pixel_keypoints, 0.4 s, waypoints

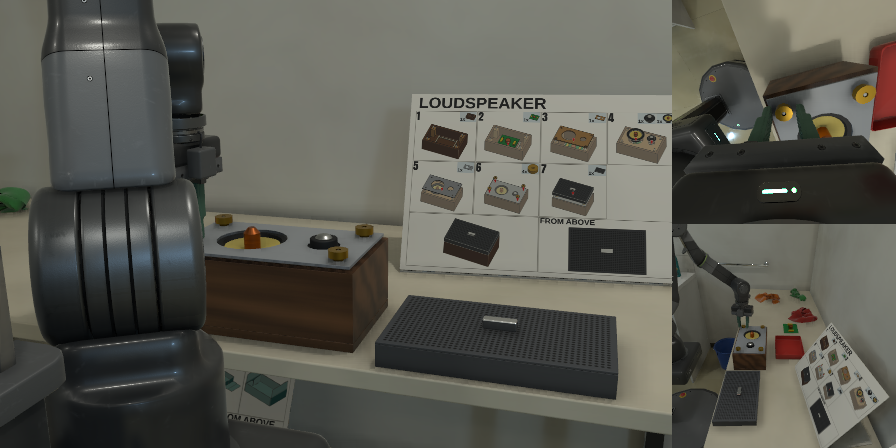R -194 12 957, 1 97 26, 48 -23 85, 34. Base. Camera 381, -1 -97 -26

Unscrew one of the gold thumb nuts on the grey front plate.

R342375500327515520370511481 B500500500
